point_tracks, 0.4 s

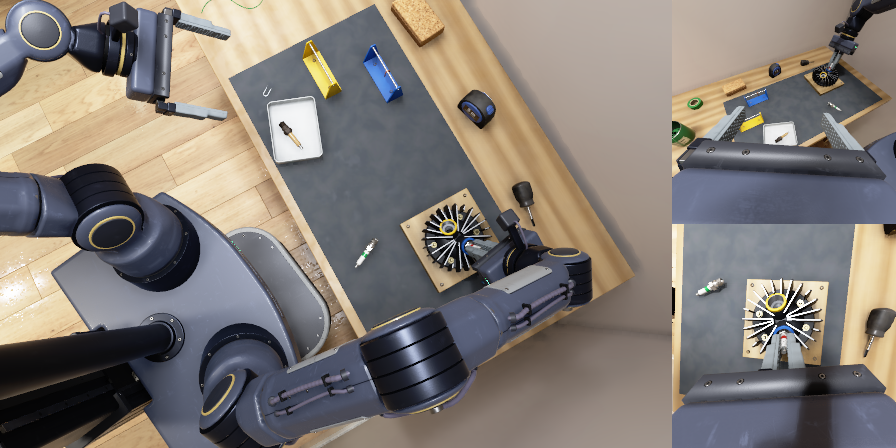R 261 46 911, -30 -14 94, 79 -60 16, 9. L -170 -218 712, 84 6 54, -3 100 -7, 110. Base. Camera 990, 0 -15 -99
0: (517.4, 261.4, 0.797)
1: (469.6, 252.4, 0.908)
2: (481.2, 243.0, 0.913)
10: (130.0, 52.6, 0.647)
11: (216.2, 117.0, 0.708)
12: (220.0, 29.4, 0.716)
base: (0.000, 0.000, 0.000)

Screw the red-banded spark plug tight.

0: (517.4, 260.3, 0.797)
1: (470.8, 246.2, 0.907)
2: (479.8, 248.4, 0.913)
10: (130.1, 52.6, 0.647)
11: (216.2, 116.9, 0.708)
12: (220.0, 29.3, 0.716)
